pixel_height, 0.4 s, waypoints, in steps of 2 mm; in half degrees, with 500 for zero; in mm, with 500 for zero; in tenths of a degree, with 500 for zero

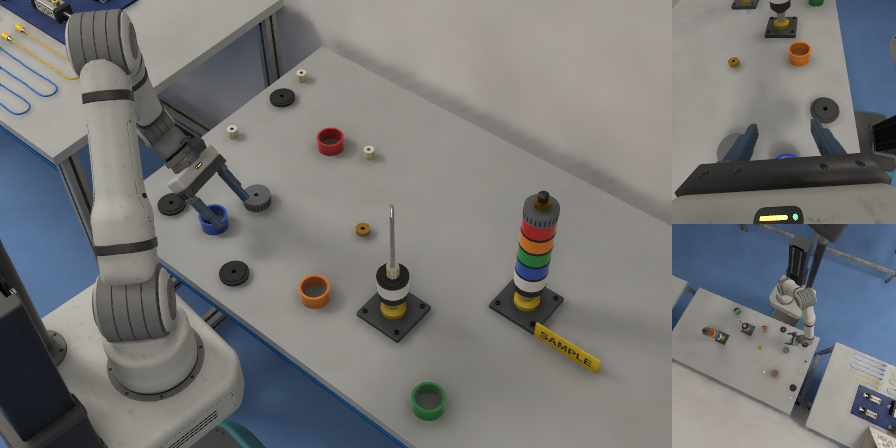R -288 1355 1229, 60 70 -37, -53 0 -85, 75. Base. Camera 2194, -4 75 66, 100 6 0

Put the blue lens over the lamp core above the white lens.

R210205408500500500500 B500500500
